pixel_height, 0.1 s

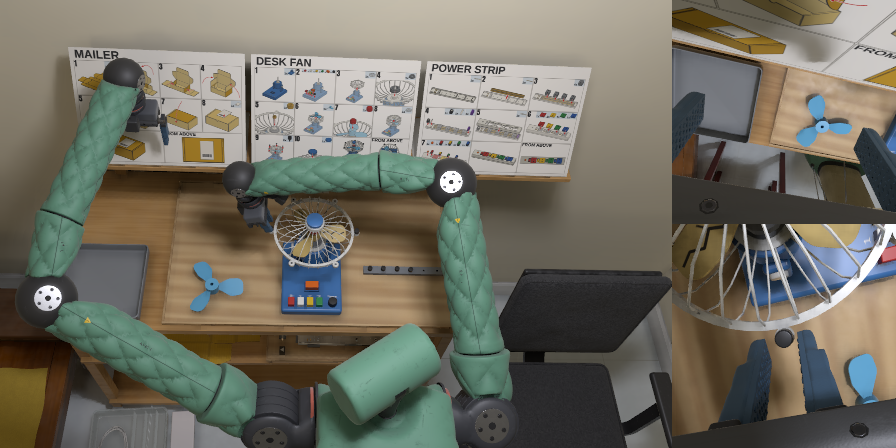R -71 1544 961, 31 95 0, 1 0 -100, 21. L -384 1333 1060, 0 100 0, 100 0 2, 110. Camera 1762, 6 85 53, 100 -7 0

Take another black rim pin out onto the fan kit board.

R269225205 L140137429500500500500
